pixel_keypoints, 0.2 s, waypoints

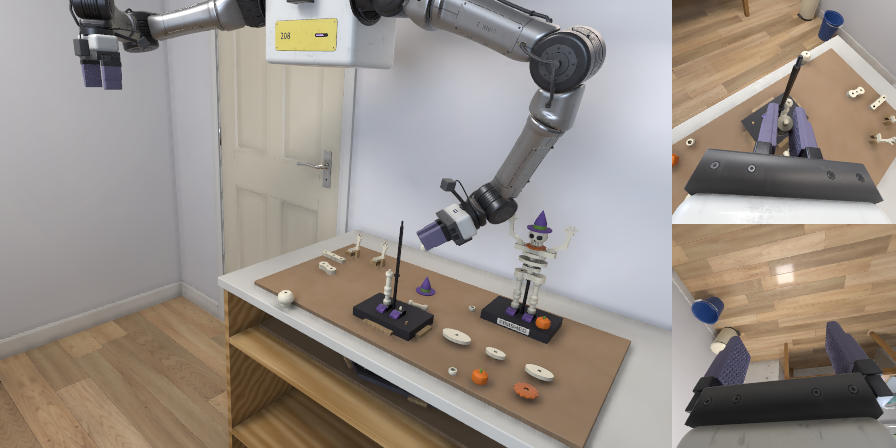R -548 -331 1047, -5 95 32, 76 24 -61, 94. L 205 34 1016, -87 47 10, -6 -32 95, 17. Base. Camera 1366, 5 -95 -32

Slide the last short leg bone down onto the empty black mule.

R261206500 L639506480588538488589542504 B500500500
